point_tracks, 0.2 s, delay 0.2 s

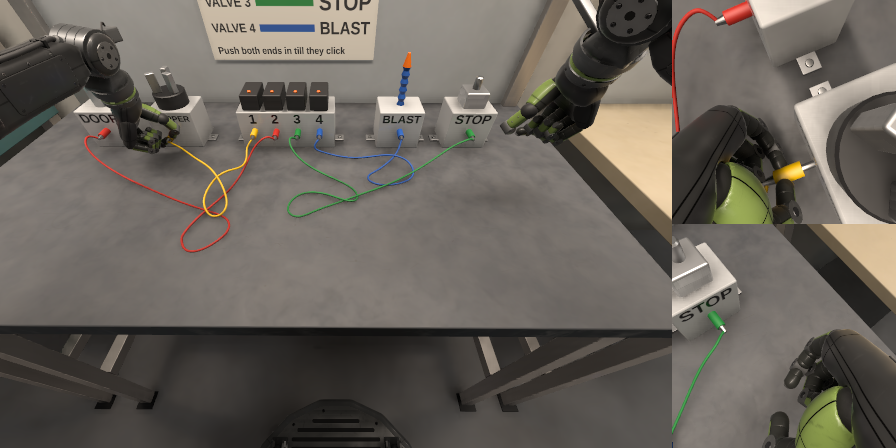R 298 -150 475, -44 47 76, 83 -11 55, 12, tips 17 27 107, 18 67 108, 7 43 74, -10 40 66, -22 39 59. L -367 -189 635, 54 25 80, 82 -39 -43, 2, tips 18 -35 105, 19 -58 107, 7 -45 63, -11 -43 55, -22 -42 51. Base. Head 0 49. Camera 391, 0 -65 -76
0: (589.2, 73.1, 0.384)
1: (504.7, 134.5, 0.466)
2: (513.7, 135.7, 0.484)
3: (0.017, 0.027, 0.107)
4: (0.018, 0.067, 0.108)
5: (0.007, 0.043, 0.074)
6: (-0.010, 0.040, 0.066)
7: (-0.022, 0.039, 0.059)
10: (112.3, 110.0, 0.538)
11: (177.1, 138.1, 0.630)
12: (171.7, 142.9, 0.639)
13: (0.018, -0.035, 0.105)
14: (0.019, -0.058, 0.107)
15: (0.007, -0.045, 0.063)
16: (-0.011, -0.043, 0.055)
17: (-0.022, -0.042, 0.051)
base: (0.000, 0.000, 0.000)
head: (0.000, 0.856)

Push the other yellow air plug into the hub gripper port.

0: (589.4, 73.1, 0.384)
1: (504.7, 134.5, 0.466)
2: (513.8, 135.7, 0.484)
4: (0.017, 0.067, 0.107)
6: (-0.010, 0.040, 0.065)
7: (-0.021, 0.039, 0.059)
10: (115.9, 106.1, 0.546)
11: (179.2, 134.5, 0.638)
12: (174.2, 138.9, 0.647)
13: (0.021, -0.052, 0.095)
14: (0.022, -0.042, 0.097)
16: (-0.011, -0.044, 0.055)
17: (-0.022, -0.041, 0.051)
base: (0.000, 0.000, -0.001)
head: (-0.002, 0.854)
